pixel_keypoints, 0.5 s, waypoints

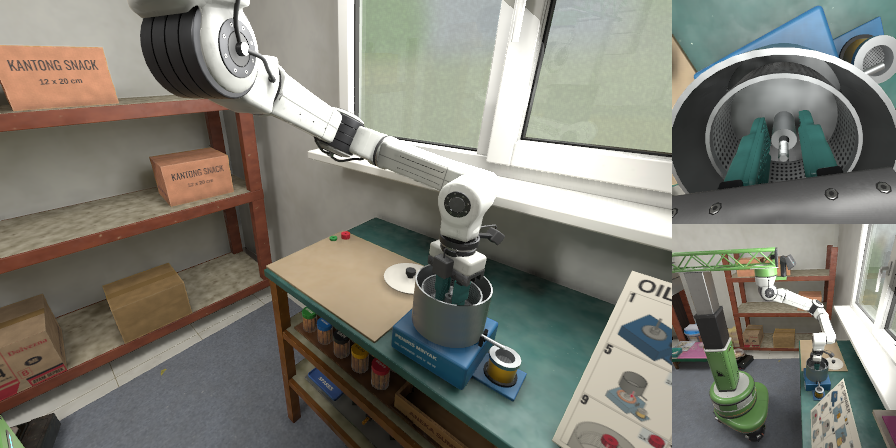R 233 157 658, 3 90 43, 52 36 -78, 31. Base. Camera 562, -2 -90 -43

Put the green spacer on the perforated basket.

R616464462599541464622556465
